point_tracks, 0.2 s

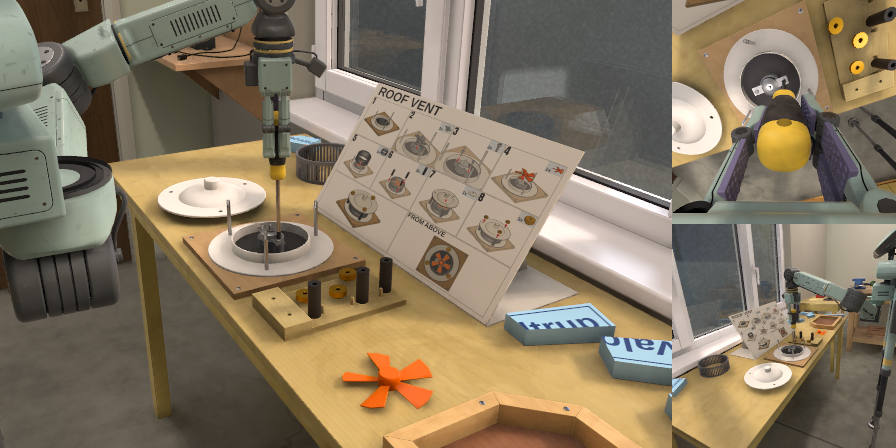R -102 -138 1164, -1 91 41, 16 40 -90, 35. Base. Camera 568, 1 -92 -40
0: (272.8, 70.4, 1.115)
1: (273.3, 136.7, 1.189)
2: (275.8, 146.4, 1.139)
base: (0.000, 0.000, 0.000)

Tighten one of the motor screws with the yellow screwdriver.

0: (273.6, 71.9, 1.119)
1: (280.3, 139.2, 1.187)
2: (269.5, 146.6, 1.147)
